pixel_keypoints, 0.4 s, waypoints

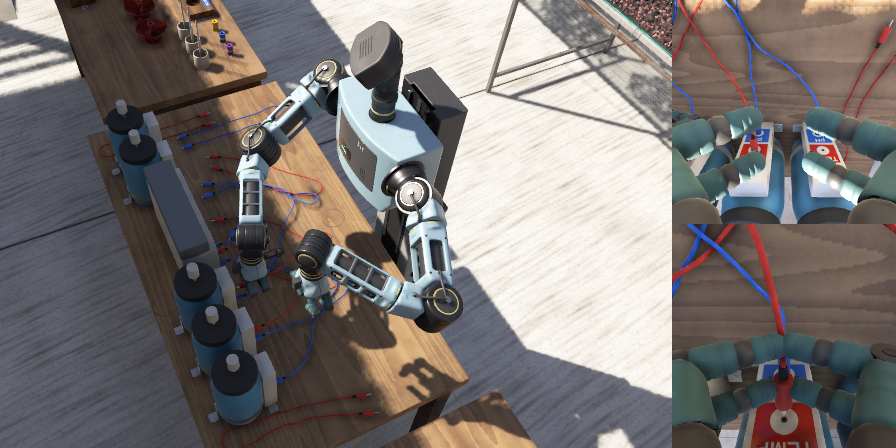R -229 167 1783, -8 61 79, 45 73 -51, 0, tips 19 -5 107, 19 5 107, -19 11 107, -19 -12 107. L -59 187 1586, -5 60 80, 45 73 -52, 26, tips 19 21 109, 19 -21 109, -19 -21 109, -19 21 109. Base. Camera 1626, 5 -60 -80

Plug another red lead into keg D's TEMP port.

R409555497409588497412596497t500511490i500483483m500482483r500519483 L476573500480626499470599501t500500500i500500500m500500500r500500500 B500500500
